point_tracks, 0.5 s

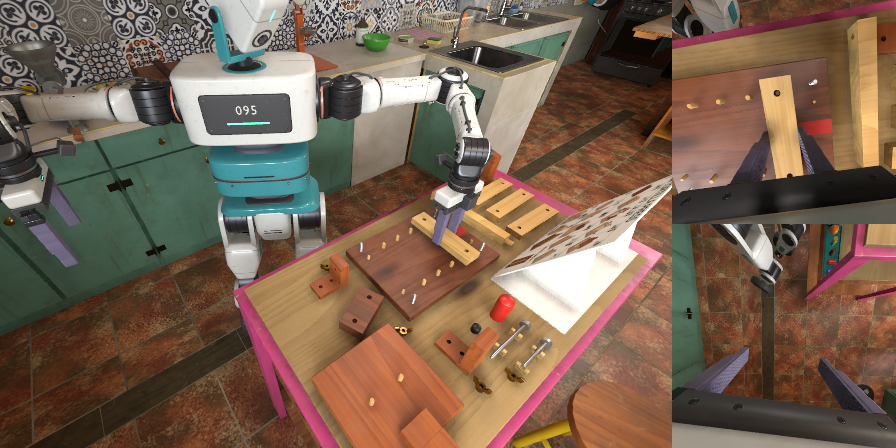R -580 32 698, -1 73 68, 48 60 -64, 128. L 300 30 882, -1 74 68, 82 -38 43, 49. Base. Camera 678, 1 -73 -68
0: (36.0, 194.0, 0.616)
1: (71.8, 217.7, 0.745)
2: (68.4, 260.5, 0.650)
10: (454.9, 199.7, 0.801)
11: (451.8, 228.9, 0.897)
12: (435.0, 238.9, 0.867)
base: (0.000, 0.000, 0.000)

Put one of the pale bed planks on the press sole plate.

10: (454.0, 202.0, 0.806)
11: (452.7, 229.7, 0.905)
12: (432.3, 241.8, 0.869)
